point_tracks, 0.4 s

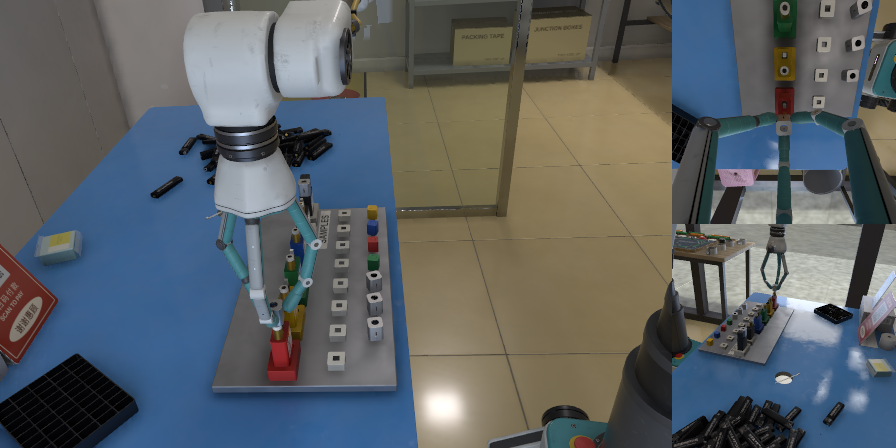R -72 98 639, 6 84 54, 84 24 -48, 20, tips 0 -17 199, 14 8 199, -13 8 199. Base. Camera 538, -6 -84 -54
0: (259.6, 220.3, 0.575)
1: (259.9, 301.8, 0.649)
2: (286.8, 312.6, 0.630)
3: (0.000, -0.017, 0.199)
4: (0.014, 0.008, 0.199)
5: (-0.013, 0.008, 0.199)
base: (0.000, 0.000, 0.000)

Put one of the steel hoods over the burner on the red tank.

0: (261.3, 233.5, 0.584)
1: (266.7, 314.5, 0.654)
2: (282.7, 321.5, 0.642)
3: (0.000, -0.013, 0.198)
4: (0.008, 0.003, 0.197)
5: (-0.008, 0.007, 0.198)
